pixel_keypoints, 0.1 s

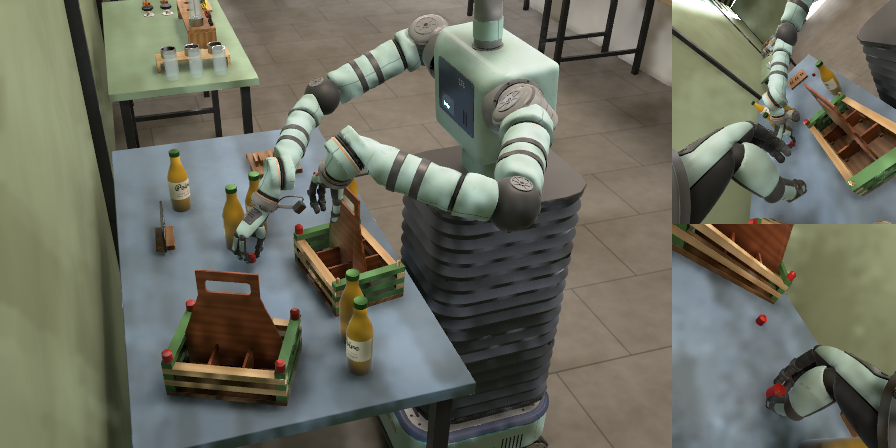R -194 73 1697, 1 84 54, -78 34 -52, 14, tips 13 25 104, 17 52 106, 3 52 105. L -17 -23 1429, 0 84 55, 53 46 -71, 34, tips 13 -16 105, 18 -62 106, 4 -63 106. Base. Camera 1019, -1 -84 -54

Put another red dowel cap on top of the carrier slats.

R415454494423519493416524497t501503499i500497499m500500500 L490399500499491499482470502t500500500i500500500m500500500
